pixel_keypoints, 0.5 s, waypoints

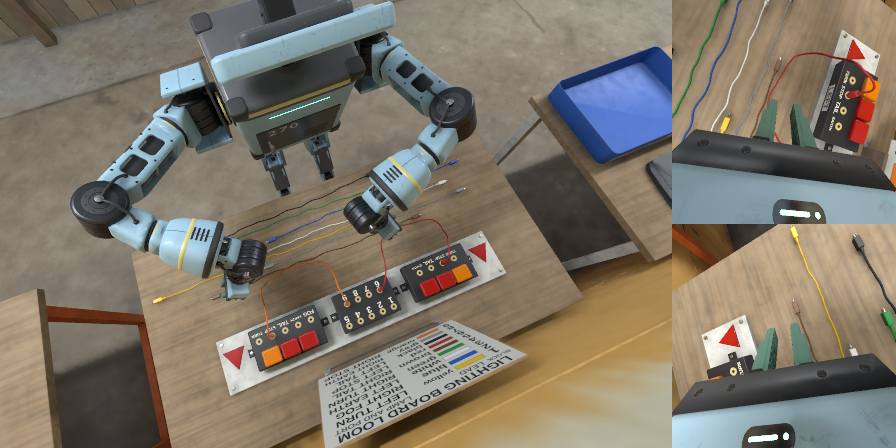R -307 182 880, -52 49 70, -23 -87 43, 20. L 175 -6 941, 54 7 84, 52 75 -40, 20. Base. Camera 1885, 0 -32 -95

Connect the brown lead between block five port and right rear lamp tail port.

R412572626392604597388586589 L546491625571496600566480594 B500500500
